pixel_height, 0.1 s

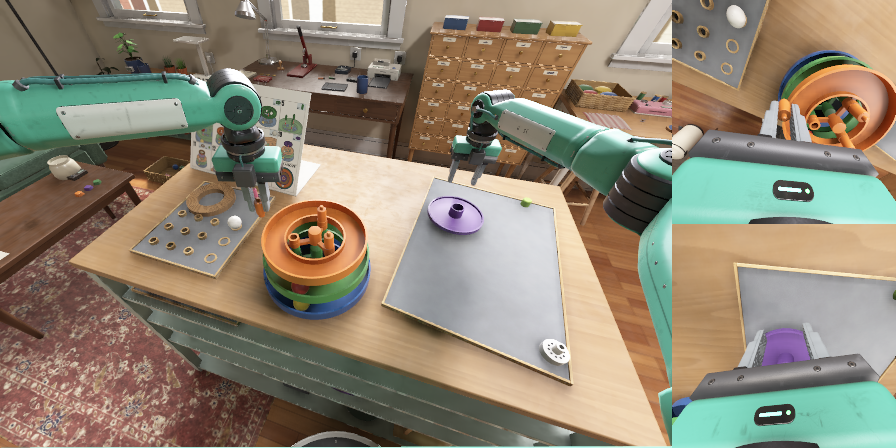R 367 478 652, -1 100 1, 98 1 -19, 54. L -157 372 422, -2 100 0, 100 2 0, 17. Base. Camera 560, 0 71 70, 100 0 0

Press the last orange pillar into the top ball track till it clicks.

R461178082 L276208199500500500483 B500500500
